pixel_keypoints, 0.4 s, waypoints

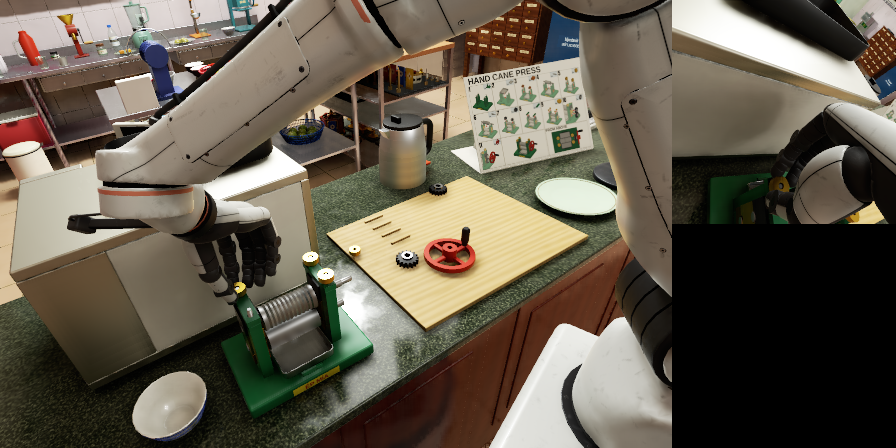R -166 100 662, 13 84 54, 10 -55 83, 16, tips 22 48 176, 31 85 178, 6 86 178, -18 81 173, -40 83 155. Base. Camera 626, -9 -82 -56

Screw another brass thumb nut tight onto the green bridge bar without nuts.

R377497504395594514401582492t503538484i498480492m501489495r500500500l500500500 B500500500
